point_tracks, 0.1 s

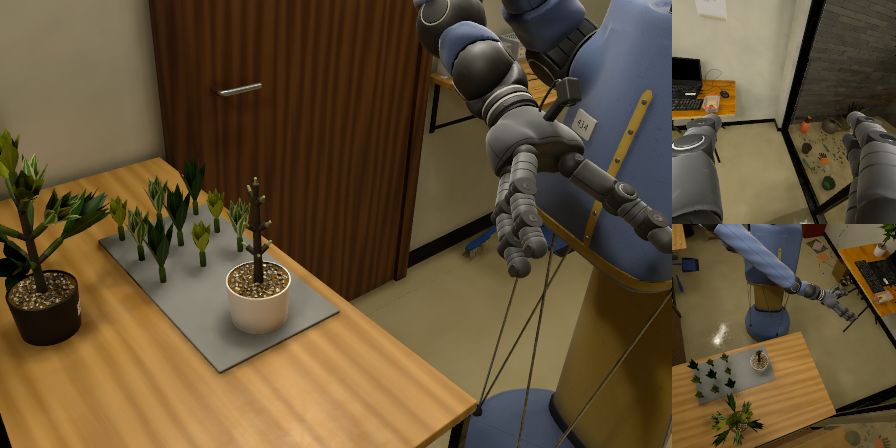R 257 18 633, 29 77 -57, -92 6 -39, 152, tips 0 -92 177, 15 90 178, -15 90 178. Base. Camera 772, 4 -85 -53
0: (538.4, 155.4, 0.702)
1: (658.5, 236.0, 0.667)
2: (525.2, 247.9, 0.600)
3: (0.000, -0.092, 0.177)
4: (0.015, 0.090, 0.178)
5: (-0.015, 0.090, 0.178)
base: (0.000, 0.000, 0.000)

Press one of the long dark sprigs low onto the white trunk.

0: (538.0, 154.7, 0.702)
1: (657.9, 235.3, 0.667)
2: (524.7, 247.1, 0.600)
